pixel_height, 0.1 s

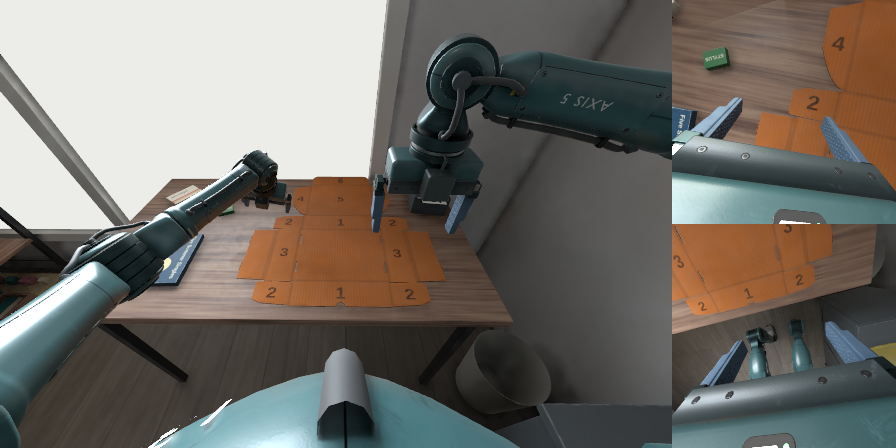R 125 257 284, 0 100 0, 100 0 -3, 110. L -208 442 573, -19 86 47, 98 21 0, 110. Base. Camera 546, 0 67 74, 100 0 0

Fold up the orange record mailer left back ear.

R413223289 L261209099485497491500 B500500500
